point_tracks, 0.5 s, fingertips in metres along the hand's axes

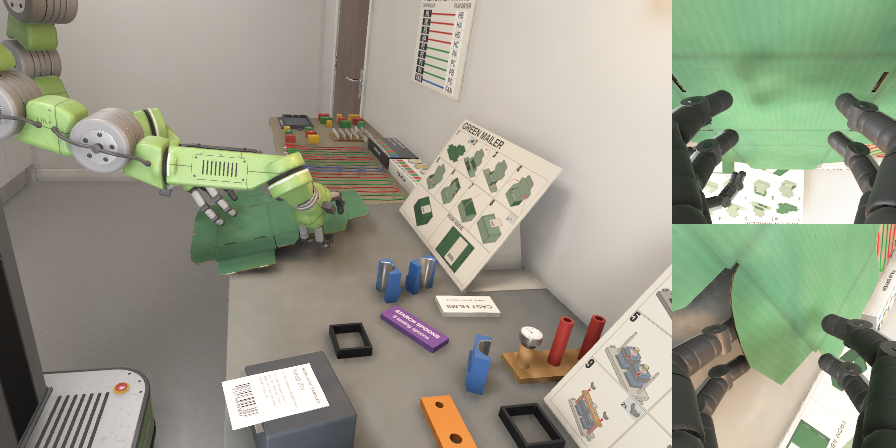R -20 -1 1075, 28 35 90, 32 -91 25, 60, tips 18 -38 147, 18 38 147, -18 38 147, -18 -38 147. L -266 -39 1142, 58 69 44, -17 -42 89, 80, tips 18 48 147, 18 -48 146, -18 -48 147, -18 48 147. Base. Camera 1353, 7 -91 -41
0: (309.3, 202.4, 0.968)
1: (320.8, 238.6, 1.065)
2: (332.0, 206.9, 1.085)
3 thumb: (0.018, -0.038, 0.147)
4 index: (0.018, 0.038, 0.147)
5 middle: (-0.018, 0.038, 0.147)
6 ring: (-0.018, -0.038, 0.147)
10: (190.4, 170.6, 1.089)
11: (226.3, 199.2, 1.186)
12: (224.8, 215.3, 1.097)
13 thumb: (0.018, 0.048, 0.147)
14 index: (0.018, -0.048, 0.146)
15 middle: (-0.018, -0.048, 0.147)
16 ring: (-0.018, 0.048, 0.147)
base: (0.000, 0.000, 0.000)

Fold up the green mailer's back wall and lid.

0: (309.3, 203.1, 0.968)
1: (320.9, 238.8, 1.066)
2: (332.1, 207.0, 1.086)
10: (206.6, 179.7, 1.105)
11: (240.8, 207.3, 1.201)
12: (240.5, 223.7, 1.112)
13 thumb: (0.018, 0.049, 0.147)
15 middle: (-0.018, -0.047, 0.147)
16 ring: (-0.018, 0.047, 0.147)
